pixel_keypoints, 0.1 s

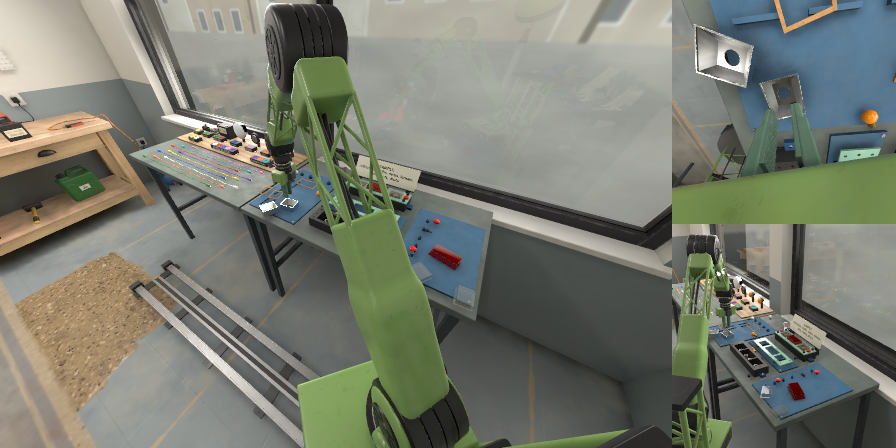R -213 -125 999, 0 74 67, 39 -61 68, 19. Base. Head -16 42. Camera 1474, 0 -74 -67

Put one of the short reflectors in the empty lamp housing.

R448425509 B500500500
